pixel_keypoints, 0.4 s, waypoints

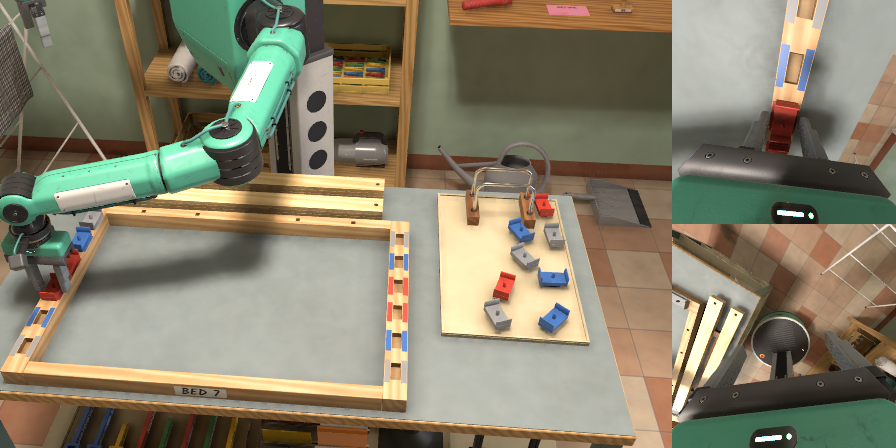R -667 -429 1561, 1 76 65, -60 -52 61, 110. L -543 115 1337, 0 76 65, -100 -5 7, 42. Base. Camera 1012, 0 -76 -65

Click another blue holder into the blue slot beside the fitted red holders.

R187139500213229500193198500 L225493482226562485257568482 B500500500
